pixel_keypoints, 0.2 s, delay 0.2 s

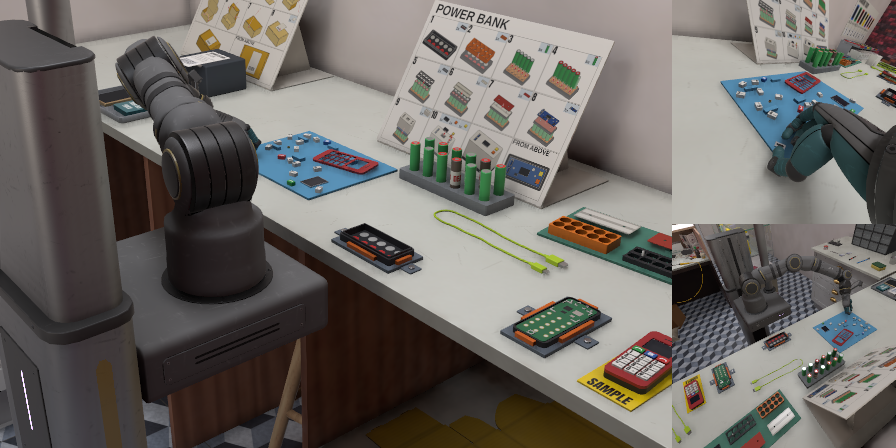R -182 -142 1749, 19 59 79, 92 17 -35, 7, tips 15 26 91, 15 53 92, 5 37 63. Base. Camera 640, 0 -90 -44

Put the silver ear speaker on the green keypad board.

R389328500403390499412392501t500505500i501495500m500500500 B500500500
